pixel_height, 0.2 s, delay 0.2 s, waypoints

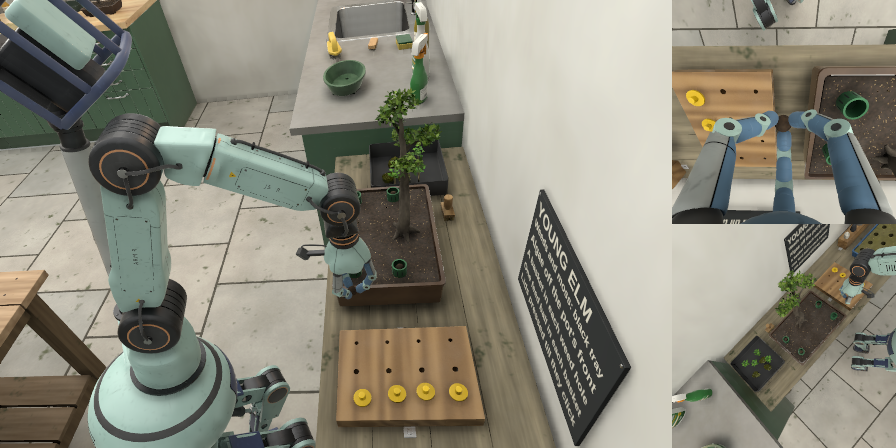R -58 755 606, 0 100 -2, 54 1 84, 15, tips 0 -16 147, 13 8 146, -14 8 146. Base. Camera 911, -8 68 73, 99 12 0

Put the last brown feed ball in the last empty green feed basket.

R351257153501500499485t500508496i492495495m510493494 B500500500
